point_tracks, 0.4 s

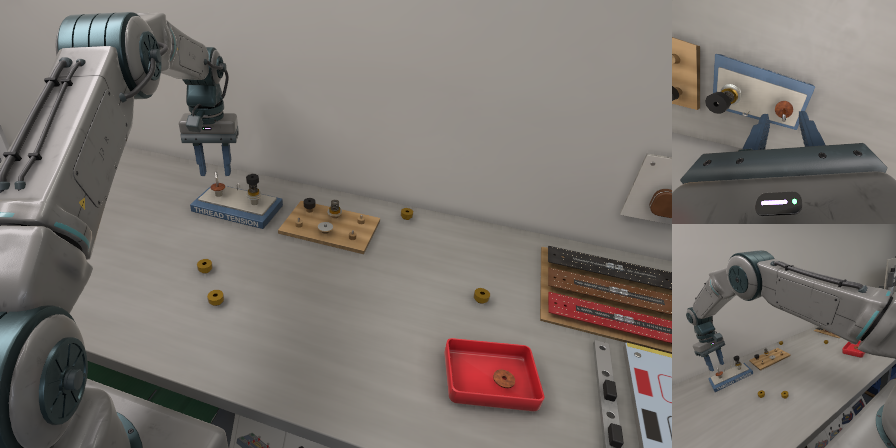R -263 -119 1048, -2 81 58, -100 1 -5, 42. Base. Camera 1435, 3 -81 -58
0: (207.0, 116.3, 0.978)
1: (228.7, 168.2, 1.049)
2: (199.9, 168.4, 1.046)
base: (0.000, 0.000, 0.000)

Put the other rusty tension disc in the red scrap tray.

0: (208.9, 130.5, 0.997)
1: (230.1, 180.5, 1.068)
2: (201.8, 180.7, 1.065)
